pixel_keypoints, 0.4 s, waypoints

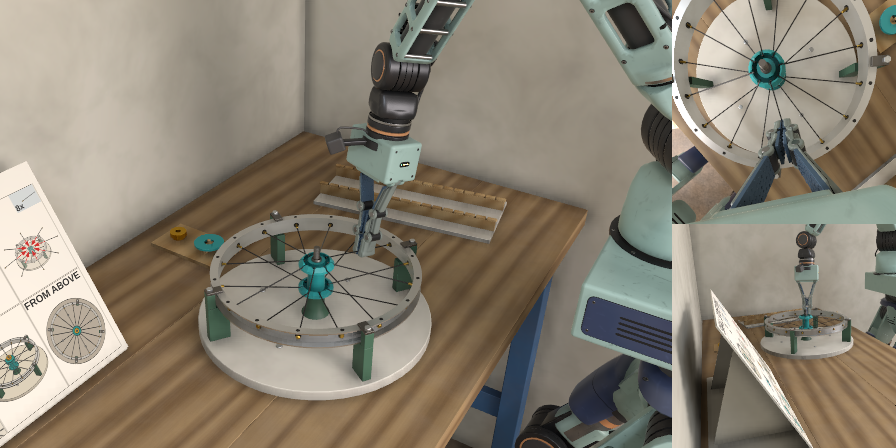R 45 30 1208, -16 89 42, -60 -43 68, 0. Base. Camera 752, 3 -86 -51

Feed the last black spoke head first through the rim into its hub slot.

R540423499538541488515516510 B500500500
